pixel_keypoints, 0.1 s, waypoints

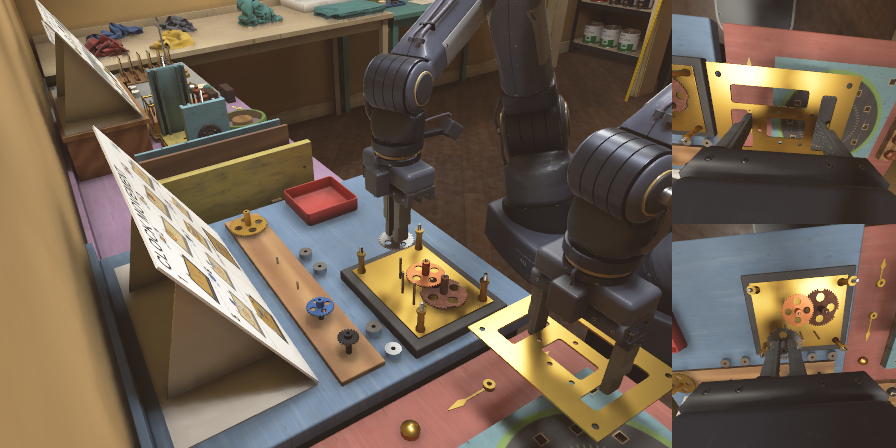R 91 9 772, 6 83 55, 50 45 -74, 11. L 264 143 574, 5 83 55, 50 46 -74, 88. Base. Camera 553, -5 -83 -55

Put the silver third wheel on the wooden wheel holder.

R513405503513506498520515508 L757562498772731505699647492 B500500500
